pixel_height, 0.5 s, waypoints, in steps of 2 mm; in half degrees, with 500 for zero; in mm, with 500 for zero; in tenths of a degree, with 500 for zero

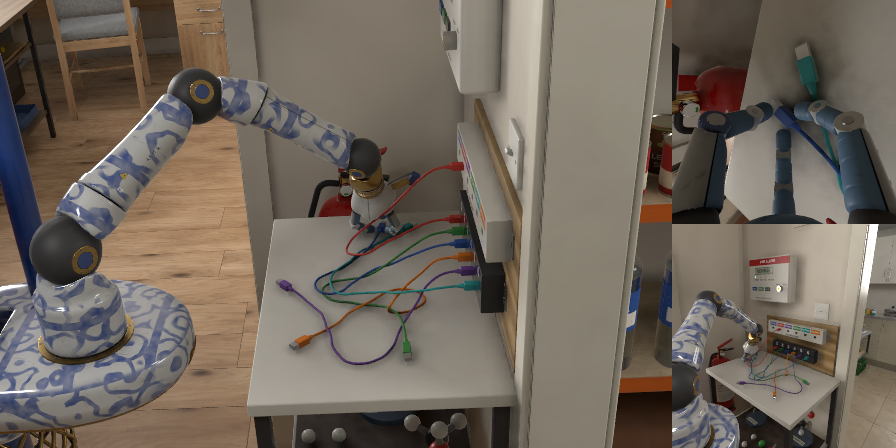R 42 883 1615, 14 84 52, -20 54 -82, 27, tips 0 -22 146, 18 10 146, -19 10 146. Base. Camera 1763, -3 48 88, 100 6 0

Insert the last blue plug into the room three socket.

R380223439500500500488t500508500i494497500m505498501 B500500500
